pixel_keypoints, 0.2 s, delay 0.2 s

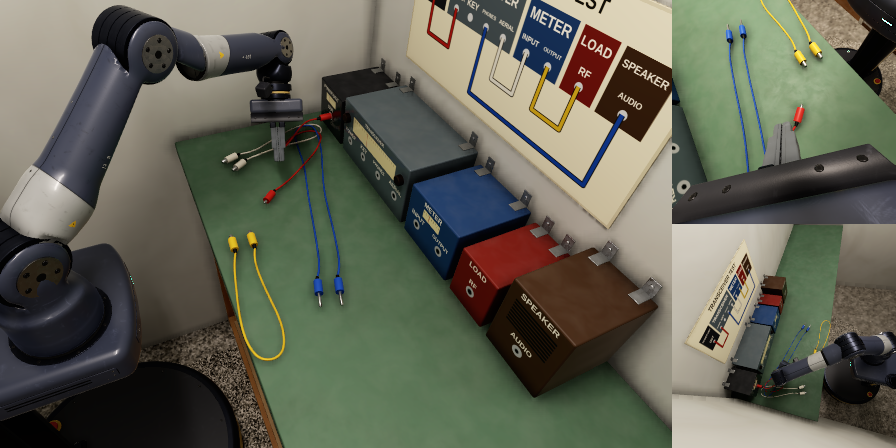R -126 -151 1023, 3 98 22, -99 6 -13, 0. Base. Camera 730, 4 -70 -72

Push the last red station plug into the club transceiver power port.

R443332499447417495425411503 B500500500
